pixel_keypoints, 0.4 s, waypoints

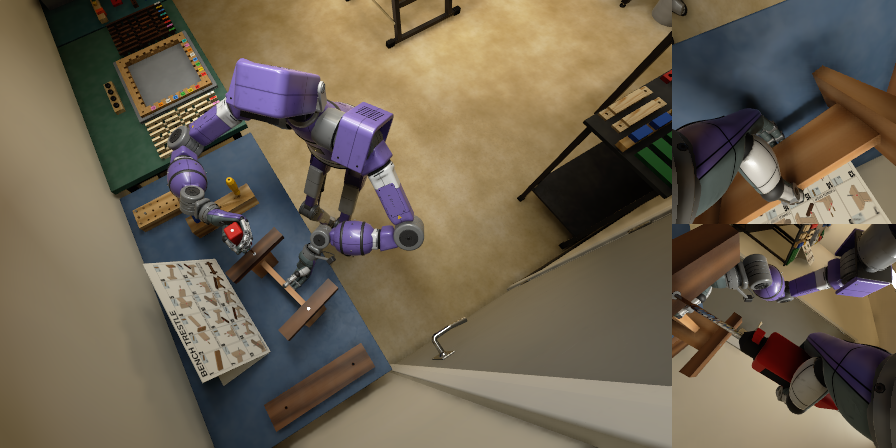R -269 75 1004, 31 88 -35, 95 -31 5, 0, tips 14 38 120, 20 54 122, 6 45 120, -11 51 119. L -167 222 1242, -70 67 -22, -6 -37 -93, 63, tips 15 -3 124, 21 -81 126, 4 -82 125, -13 -82 122. Base. Camera 2111, -6 -36 -93

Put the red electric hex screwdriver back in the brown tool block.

R394486500403539499410535499t507537478i500478490m499496498r500499499 L477556498451589504454595493t505442483i499527495m500513497r500506499 B500500500
